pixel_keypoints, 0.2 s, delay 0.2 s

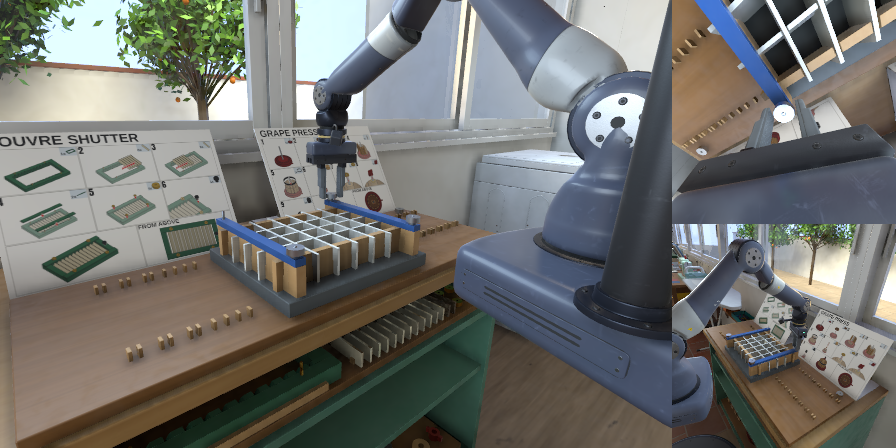R -11 -76 910, -1 96 29, -91 11 -40, 34. Base. Camera 317, 2 -96 -29

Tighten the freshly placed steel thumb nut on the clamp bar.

R495378500498452493490453508
